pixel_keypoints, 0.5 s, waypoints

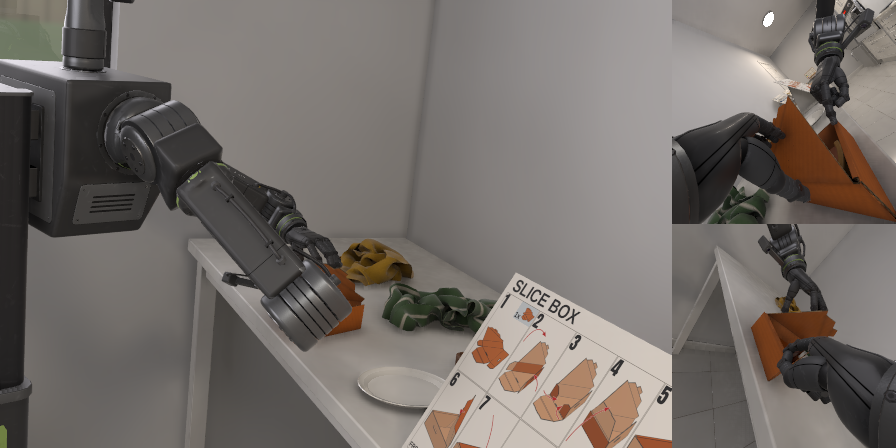R -83 181 1662, 0 89 46, 40 -43 81, 0, tips 28 66 80, 24 93 102, 5 34 53, -8 32 49, -19 32 46. L -42 106 1802, 24 95 -22, -54 32 78, 71, tips 13 -1 106, 17 -83 106, 3 -86 105, -11 -82 102, -24 -82 89. Base. Camera 1469, 10 -97 -23

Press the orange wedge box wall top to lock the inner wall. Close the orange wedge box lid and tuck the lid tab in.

R451561500451652500455643500t499500500i500497501m500500500r500500500l500500500 L474512480468604492488604490t500498500i501501500m500503500r500501500l500501501 B500500500
